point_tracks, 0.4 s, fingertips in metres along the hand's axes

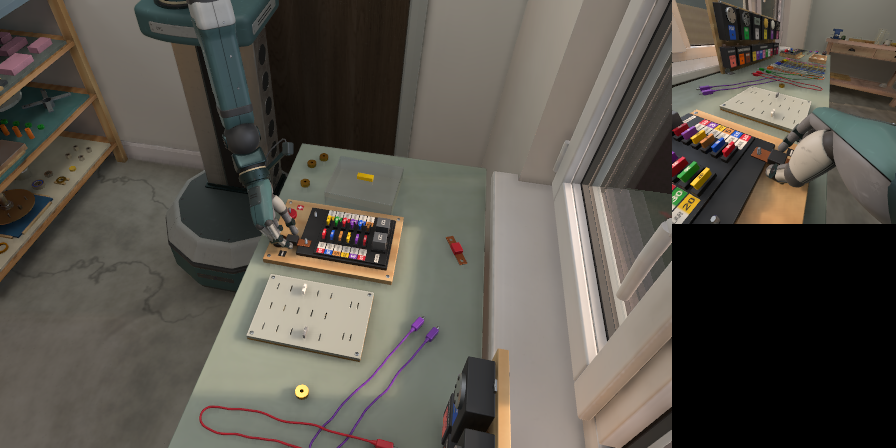R -99 28 1061, 55 65 53, -22 72 -65, 13, tips 15 27 125, 15 67 126, 7 42 70. Base. Camera 1533, -1 -68 -73
0: (254.4, 198.8, 0.997)
1: (291.6, 230.2, 1.072)
2: (287.3, 241.5, 1.050)
3 thumb: (0.015, 0.027, 0.125)
4 index: (0.015, 0.067, 0.126)
5 middle: (0.007, 0.042, 0.070)
base: (0.000, 0.000, 0.000)

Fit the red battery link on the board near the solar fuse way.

0: (253.5, 193.2, 0.985)
1: (291.2, 225.3, 1.060)
2: (286.8, 236.7, 1.038)
3 thumb: (0.015, 0.026, 0.125)
4 index: (0.015, 0.067, 0.125)
5 middle: (0.006, 0.043, 0.074)
